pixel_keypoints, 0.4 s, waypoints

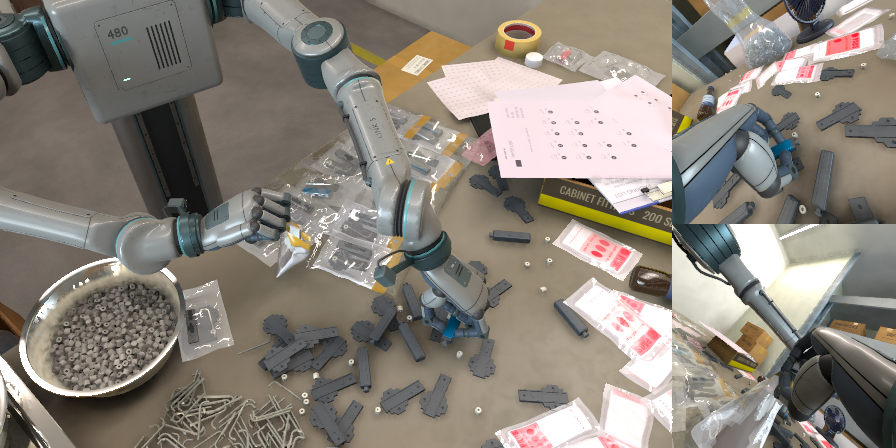R -63 1 884, 84 26 47, 52 -63 -58, 0, tips 17 40 104, 20 50 102, 7 32 70, -8 29 64, -17 31 56. L 168 162 872, -6 73 68, -92 -31 25, 0, tips 18 -35 104, 19 -60 104, 7 -33 70, -8 -29 65, -17 -31 57. Camera 1562, -5 -67 -74

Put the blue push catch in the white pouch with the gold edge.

R383466500t502513491i502489492m500500500r499500498l500500501 L630569487605648489618655488t501491495i502510494m500500500r500500499l501500501
